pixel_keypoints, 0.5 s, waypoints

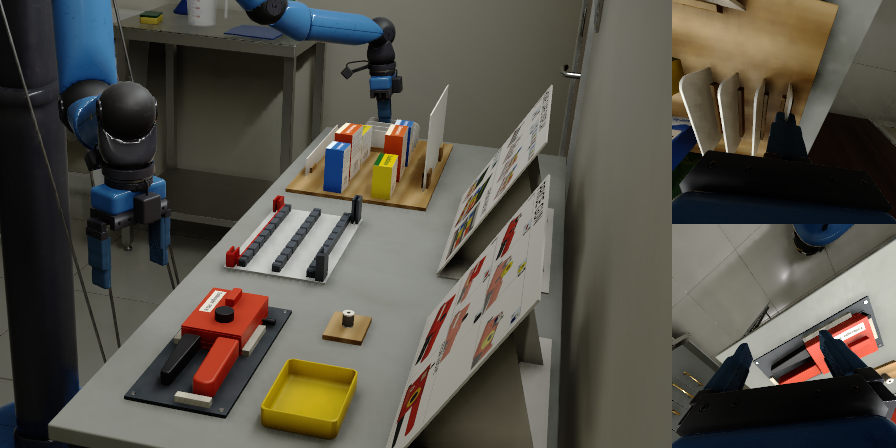R -285 58 1289, -6 93 37, 59 -27 76, 94. L 123 -252 2311, 7 94 34, 23 -35 91, 2. Base. Camera 683, 6 -92 -38

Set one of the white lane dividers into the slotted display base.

R294440500 L545239482549310481548313484 B500500500
